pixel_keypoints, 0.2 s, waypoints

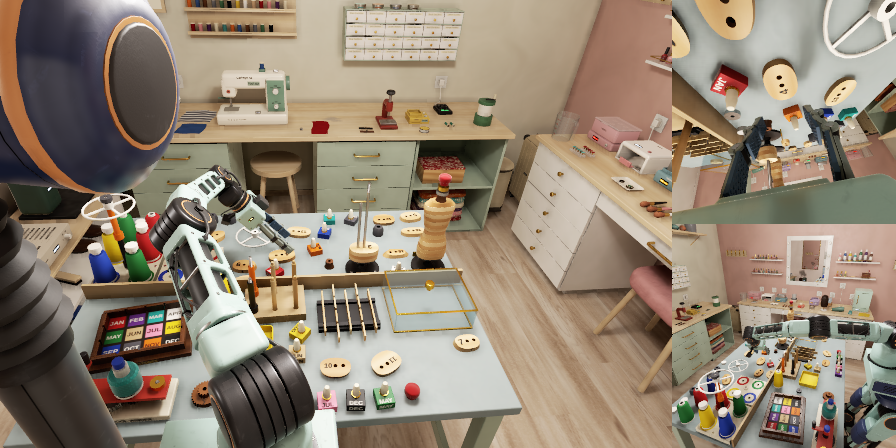R -153 47 1241, 59 57 58, -24 -56 79, 67. Base. Camera 1683, 3 -82 -57

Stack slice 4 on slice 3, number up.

R415490505445536506441510505
